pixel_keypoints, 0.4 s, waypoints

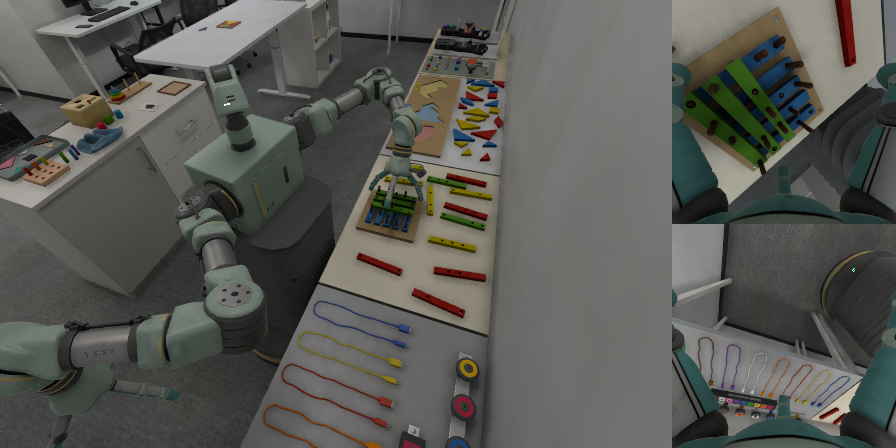R -410 330 593, 5 65 75, 49 -67 55, 142, tips 0 -108 127, 96 55 129, -96 55 129. L 190 -82 1054, -12 91 39, -34 33 -88, 142, tips 0 101 134, 88 -51 134, -88 -51 134. Base. Camera 838, -5 -66 -75

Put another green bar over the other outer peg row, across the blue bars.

R242731500t500499499i500500500m500500500 L578386493566447493573433494t500500500i500499499m500500500 B500500500
